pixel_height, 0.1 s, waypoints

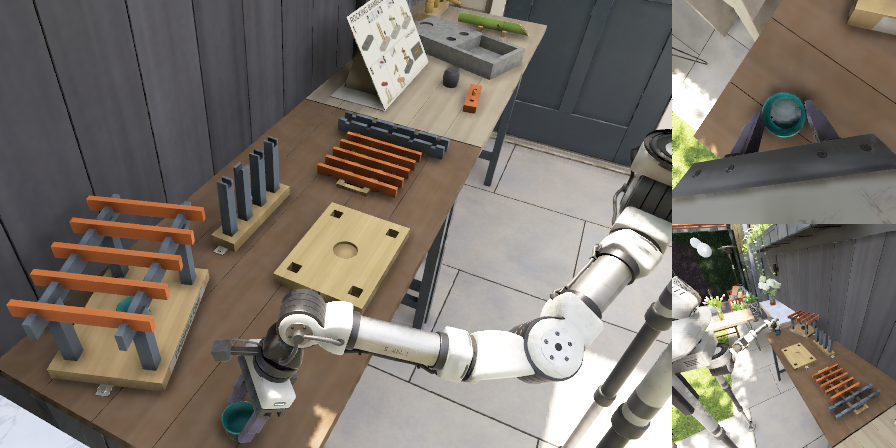R -116 797 451, -42 89 -18, -38 1 93, 56. Camera 828, 3 65 76, 100 -4 0

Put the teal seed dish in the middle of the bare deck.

R241412040500501500492
